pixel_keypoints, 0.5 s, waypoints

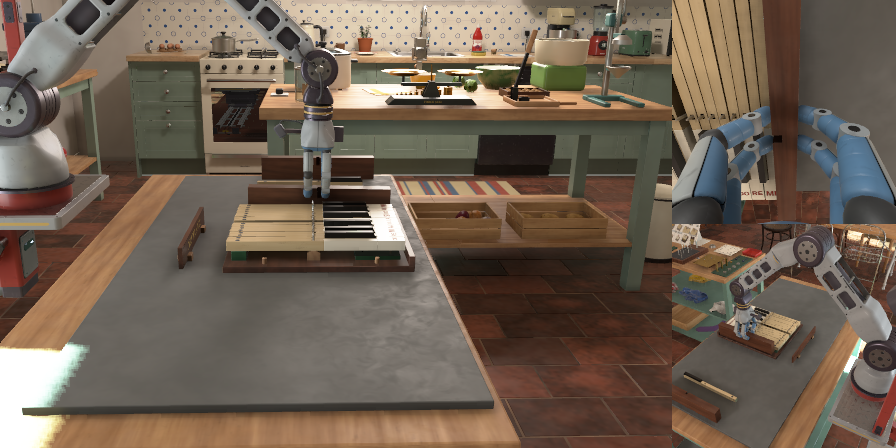R -41 -74 1447, -3 95 30, -3 -30 95, 21, tips 18 -18 146, 18 19 146, -18 19 146, -18 -18 146. Base. Camera 1286, 1 -95 -31

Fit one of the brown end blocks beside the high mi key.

R481370502480455507480451497t500517492i500473488m500474488r500527487 B500499500
